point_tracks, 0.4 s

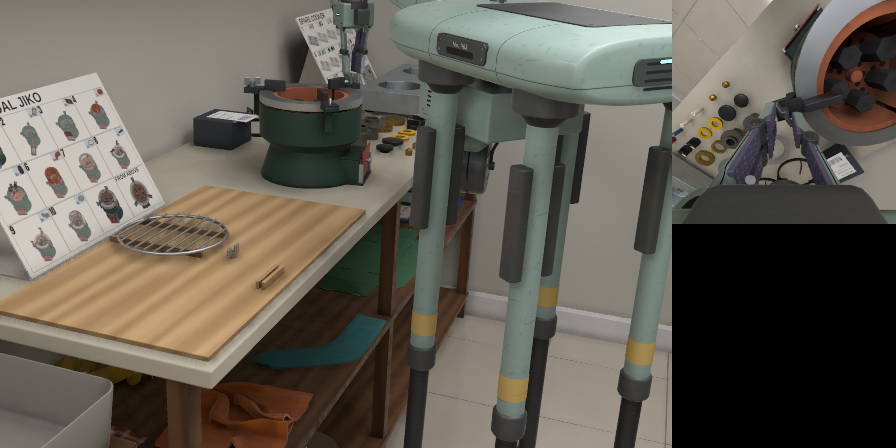R 38 -378 2074, -3 94 35, -87 15 -48, 20. Base. Camera 606, 3 -94 -35
0: (352.6, 13.0, 2.032)
1: (358.0, 63.8, 2.084)
2: (343.6, 64.9, 2.065)
base: (0.000, 0.000, 0.000)

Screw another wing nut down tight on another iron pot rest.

0: (352.6, 17.5, 2.037)
1: (356.3, 67.9, 2.091)
2: (344.9, 69.6, 2.064)
